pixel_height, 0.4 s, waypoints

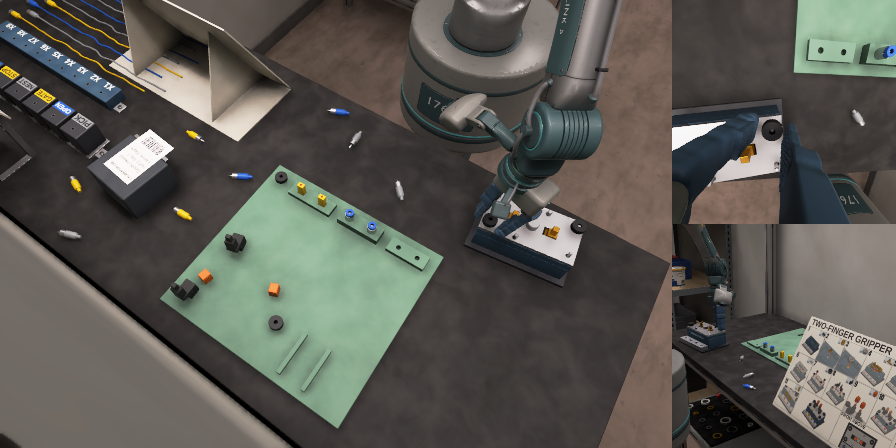R 259 717 425, -10 99 10, -65 -14 74, 33. Base. Camera 810, -1 87 49, 100 1 0

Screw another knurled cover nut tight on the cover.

R484214085500501499467 B500501500
